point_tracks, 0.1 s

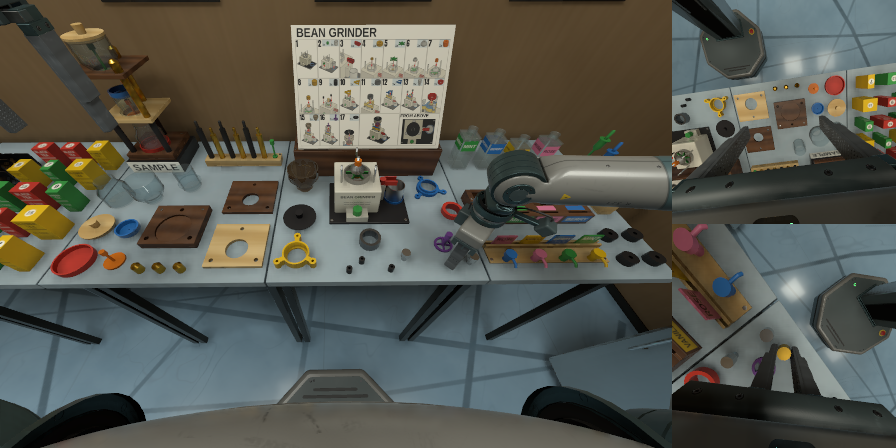R 290 86 598, 1 62 79, -70 56 -44, 24. L -412 -152 363, 0 62 79, -100 1 -1, 128. Base. Camera 544, 0 -61 -79
0: (475.3, 229.0, 0.503)
1: (457.9, 252.6, 0.608)
2: (449.0, 264.1, 0.588)
10: (-40.4, 16.9, 0.269)
11: (7.0, 120.7, 0.362)
12: (107.6, 120.0, 0.364)
base: (0.000, 0.000, 0.000)

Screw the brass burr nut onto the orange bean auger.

0: (479.1, 212.3, 0.475)
1: (459.8, 240.6, 0.579)
2: (451.3, 251.2, 0.561)
10: (-40.6, 16.9, 0.268)
11: (6.9, 120.8, 0.362)
12: (107.6, 119.9, 0.364)
